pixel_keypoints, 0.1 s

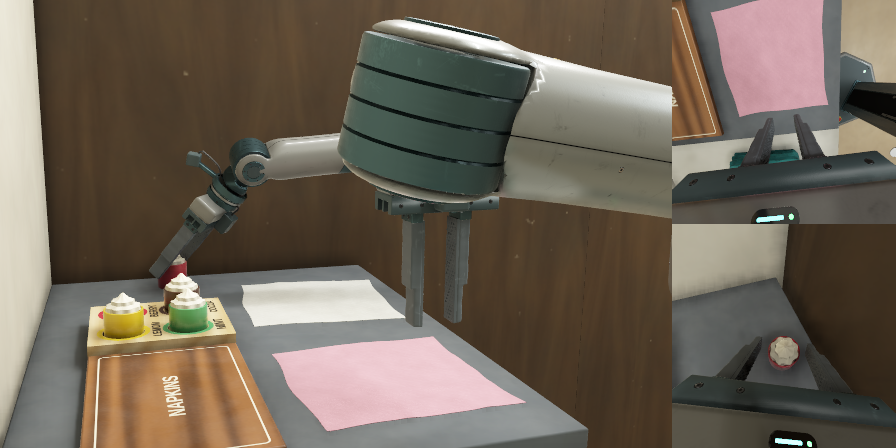R -315 76 1359, -63 72 28, 23 -17 96, 82. L 111 100 813, 0 98 18, 95 -6 32, 37. Base. Camera 368, 1 -98 -18

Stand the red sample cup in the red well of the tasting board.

R370497501325571513341559489 L599474500618626500573633500 B500500500
